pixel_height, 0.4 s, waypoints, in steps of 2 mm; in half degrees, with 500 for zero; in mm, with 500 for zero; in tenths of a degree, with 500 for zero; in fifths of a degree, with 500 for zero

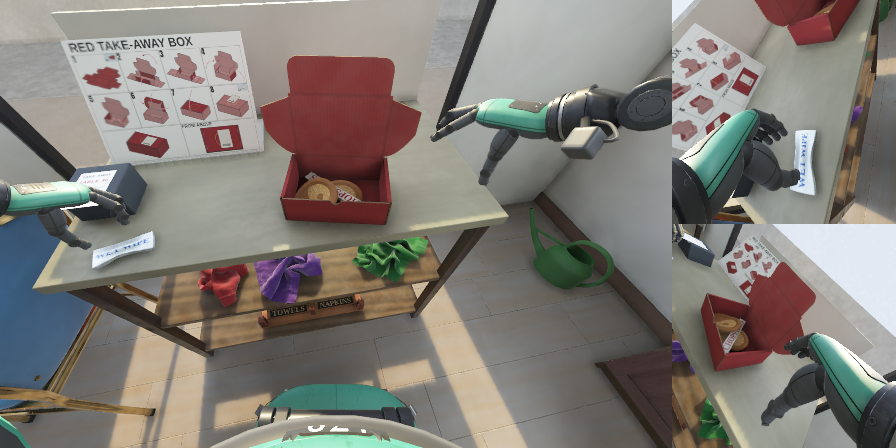R 227 283 377, -20 95 23, -63 -31 71, 96, tips 15 -12 123, 21 105 124, 4 106 125, -13 107 122, -28 105 102. L -458 396 292, 0 100 -1, -54 -1 -84, 56, tips 15 -11 124, 21 -82 125, 4 -82 125, -13 -82 122, -27 -85 109. Base. Head 0 45. Camera 1287, 0 79 62, 100 0 0

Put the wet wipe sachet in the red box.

R460156502t500500500i500500500m500499500r500499500l500500500 L108236435500552500499t500500500i500500500m500500500r500500500l500500500 B500500500
